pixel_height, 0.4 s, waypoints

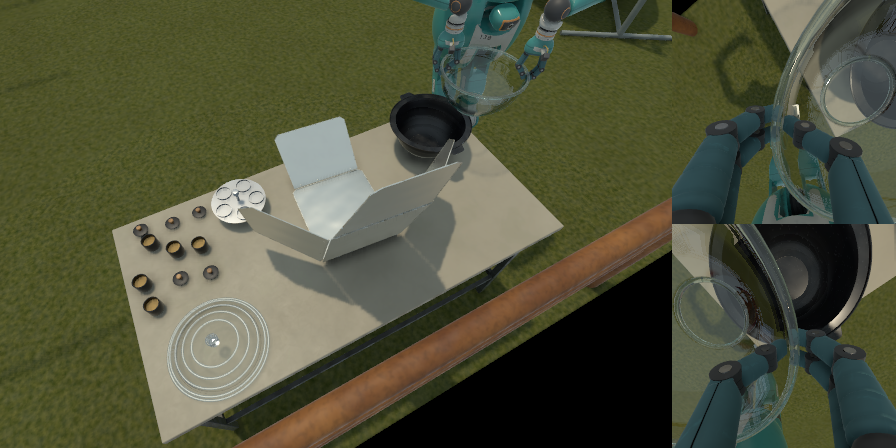R 400 867 1205, 1 100 -6, -99 1 11, 0, tips 0 -4 144, 12 11 147, -12 10 147. L 693 866 1167, -1 100 -5, -99 0 11, 0, tips 0 6 144, 12 -8 147, -12 -9 147. Base. Camera 1185, 0 85 52, 100 0 0

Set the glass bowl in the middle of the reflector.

R443068320500500501500t500518490i500481491m500480490 L525075320500500500501t500483491i500519490m500520489 B431463517
